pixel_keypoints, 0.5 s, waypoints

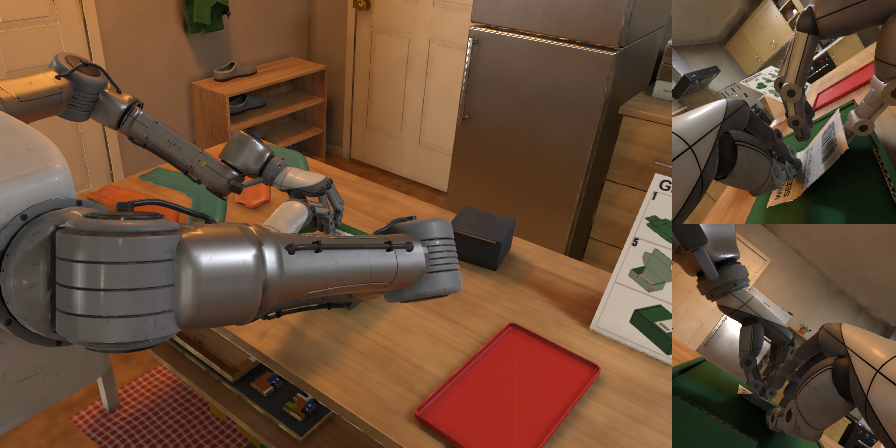R -46 16 1139, 45 30 84, 44 -89 8, 20, tips 15 30 135, 25 66 135, 6 66 135, -11 67 131. L -16 10 1200, 42 85 31, -84 23 49, 0, tips 19 -54 132, 28 -58 136, 6 -53 133, -11 -55 131. Base. Camera 700, 3 -86 -50

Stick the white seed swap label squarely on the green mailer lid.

R429491471460533474468508474t500503500i500500500m500500500r500499500 L466430501487509501495505501t501483491i493517493m500504499r500500500 B500500500
